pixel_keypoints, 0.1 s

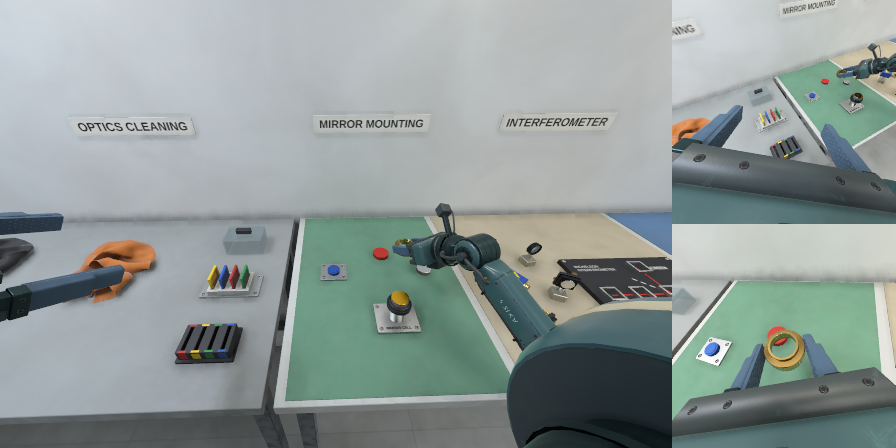R 186 57 683, -38 2 92, 89 -26 37, 54. L -293 27 294, 34 -8 94, 84 48 -26, 110. Base. Camera 528, 0 -81 -58

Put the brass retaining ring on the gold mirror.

R611548419560553419578537426 L090577499 B500500500
